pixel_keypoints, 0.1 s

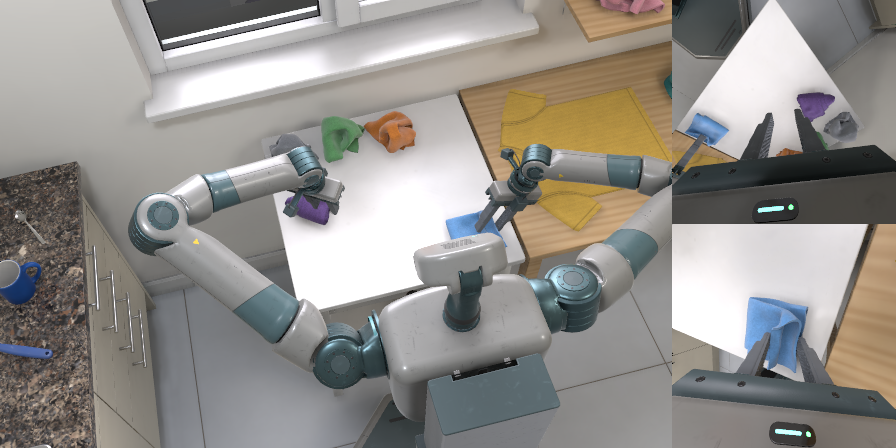R 404 5 1977, -28 58 76, 92 -5 38, 50. L -26 -44 1835, 18 30 94, -92 -28 26, 40. Base. Camera 2536, -8 -52 -85

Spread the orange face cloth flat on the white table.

R673455494642498495664495494 L479447500478467500500477500 B500500500
